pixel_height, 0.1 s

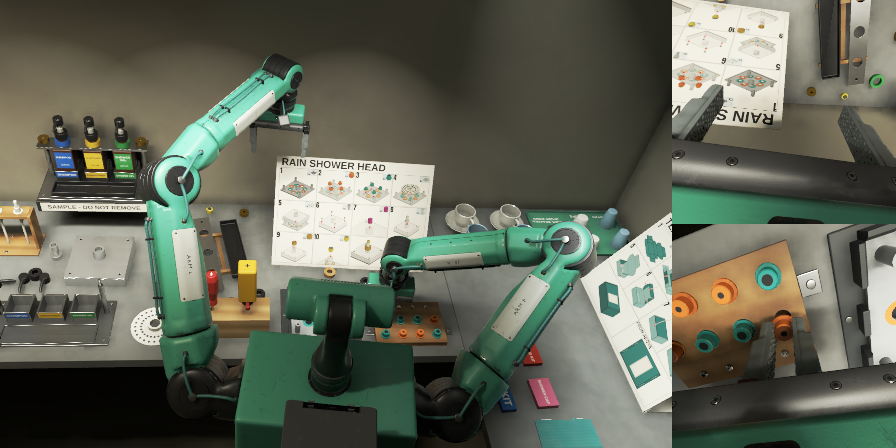R 242 1257 1015, 0 100 0, -100 0 5, 16. L -50 956 1259, 0 100 0, -100 0 5, 110. Base. Camera 1306, 6 69 72, 100 -9 0

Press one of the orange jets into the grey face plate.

R378303079500500500484 L278148351 B500500500
